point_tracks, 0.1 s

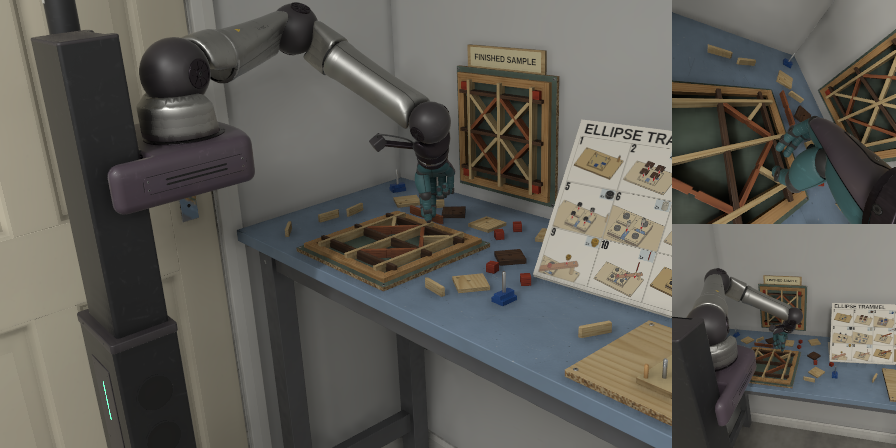R 189 -22 1608, 7 95 29, 15 -30 94, 21, tips 15 30 125, 24 67 126, 6 65 126, -10 40 66, -22 39 59. Base. Camera 1508, -8 -93 -35
0: (424.9, 154.9, 1.573)
1: (426.9, 215.1, 1.589)
2: (427.6, 209.4, 1.628)
3: (0.015, 0.030, 0.125)
4: (0.024, 0.067, 0.126)
5: (0.006, 0.065, 0.126)
6: (-0.010, 0.040, 0.066)
7: (-0.022, 0.039, 0.059)
base: (0.000, 0.000, 0.000)

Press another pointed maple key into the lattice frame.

0: (426.5, 141.7, 1.630)
1: (428.9, 199.7, 1.650)
2: (428.8, 194.0, 1.688)
3: (0.015, 0.029, 0.125)
4: (0.024, 0.064, 0.125)
7: (-0.022, 0.039, 0.060)
